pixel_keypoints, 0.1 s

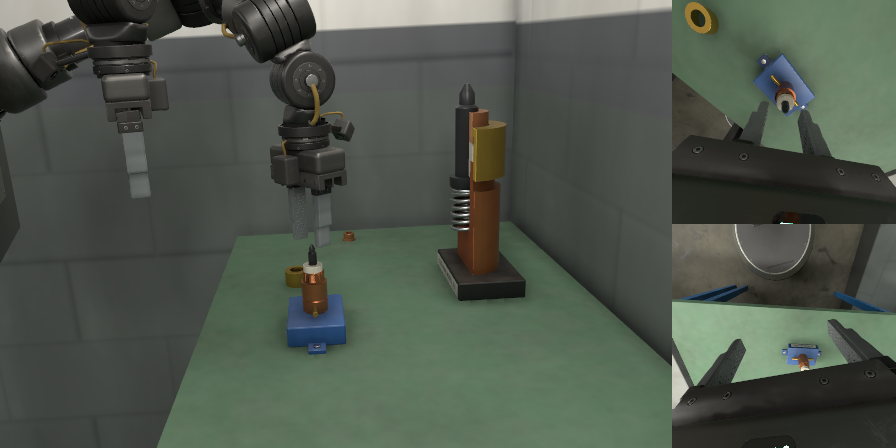R -237 -56 743, 5 96 28, -32 -25 91, 110. L -34 13 860, 5 96 28, 63 19 -75, 40. Base. Camera 1246, -5 -96 -28

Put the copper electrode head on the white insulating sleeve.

R288275501 L473356544492485544467473542 B500500500
